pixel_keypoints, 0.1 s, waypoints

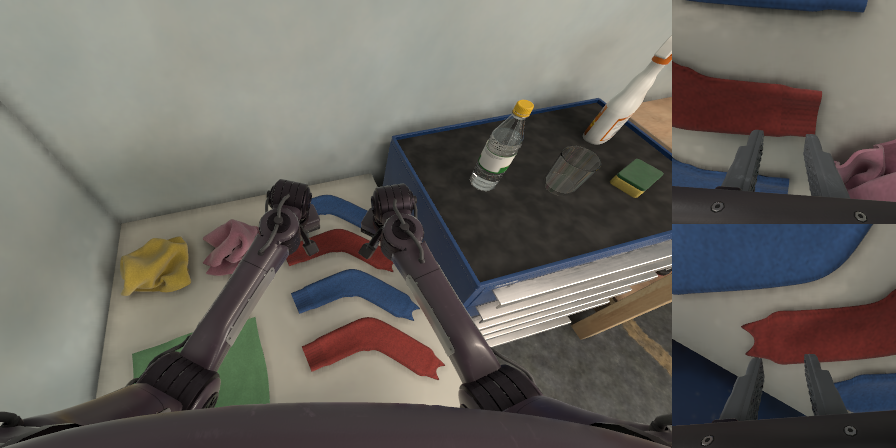R 121 58 781, 7 47 88, -86 -42 29, 35. L -102 43 792, -7 44 90, -91 33 -24, 35. Base. Head 0 54. Camera 1531, 0 -58 -82

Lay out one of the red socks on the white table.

R550507522556546519536532518 L457500519449536517469525516 B500500500 E497499
